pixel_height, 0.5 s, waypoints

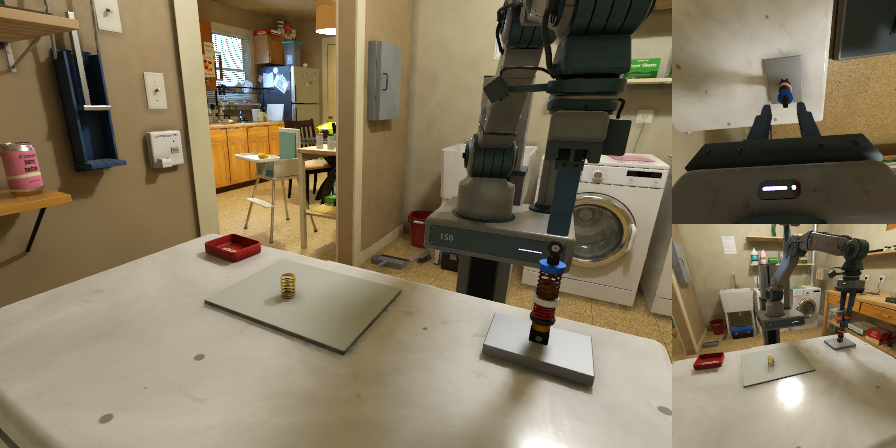R 260 127 419, 0 100 0, 52 0 85, 36. Camera 307, 0 30 95, 100 0 0

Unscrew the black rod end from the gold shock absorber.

R556242150
